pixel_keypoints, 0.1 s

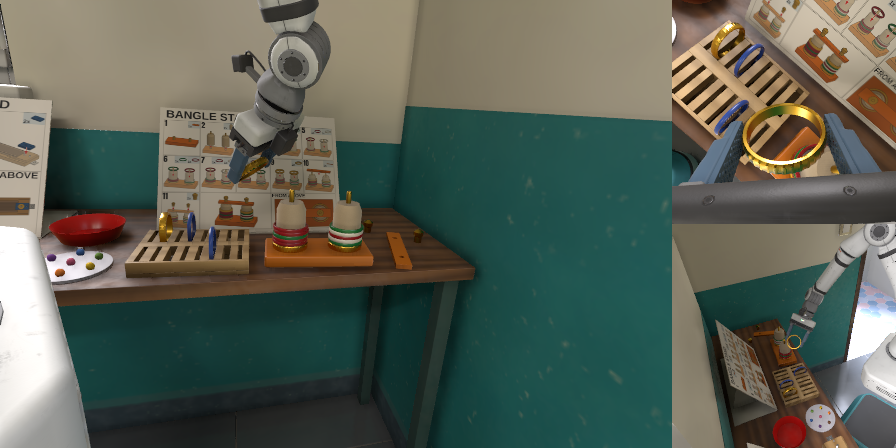R -148 -99 630, -46 55 70, 53 -46 71, 67. Base. Camera 302, 7 -95 -32

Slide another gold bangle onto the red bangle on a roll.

R455350503409426518444405505 B500500500
